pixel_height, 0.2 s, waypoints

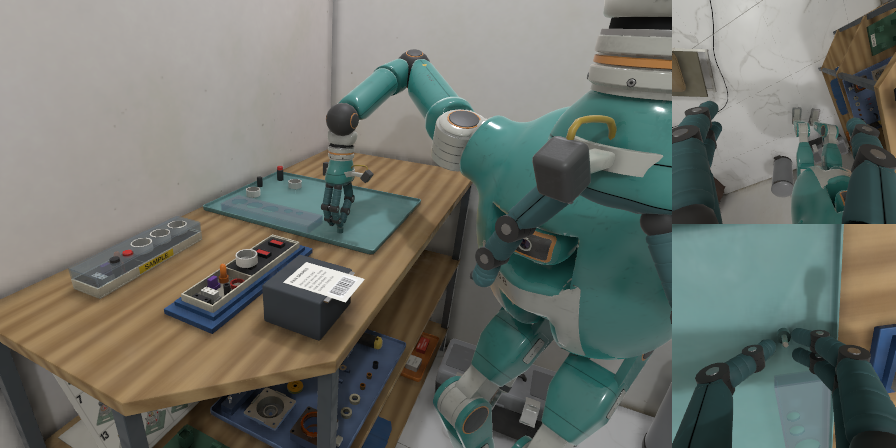R 20 423 941, 0 100 -8, -52 -7 -85, 16, tips 0 -17 146, 12 16 147, -12 16 147. L 164 174 230, 0 100 0, -53 0 85, 126, tips 0 75 145, 12 -74 147, -12 -74 147. Base. Camera 462, 1 42 91, 100 -3 0

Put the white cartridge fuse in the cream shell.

R339218037500500500501t500500500i500500500m500500500 L574319288 B500500500
